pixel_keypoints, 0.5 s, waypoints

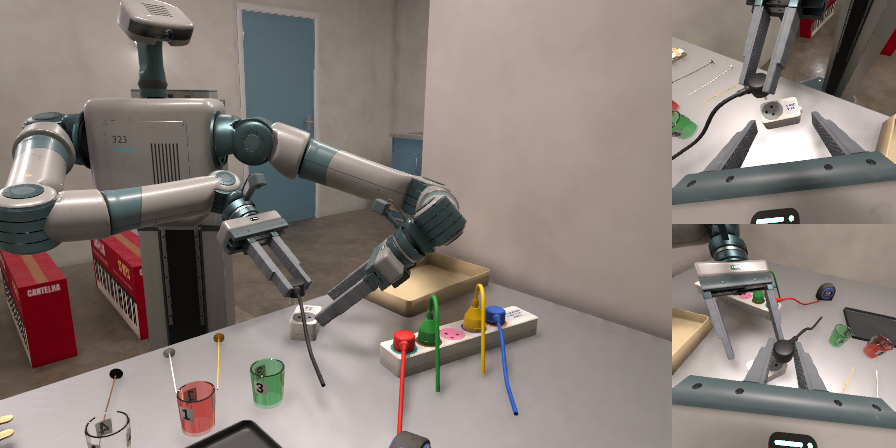R -74 111 889, 61 68 -41, -68 18 -71, 35. L -11 152 920, -73 61 31, 20 -25 95, 99. Camera 438, 0 -97 -26

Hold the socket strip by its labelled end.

R423521500462586487454591514 L610450466562510458577551464
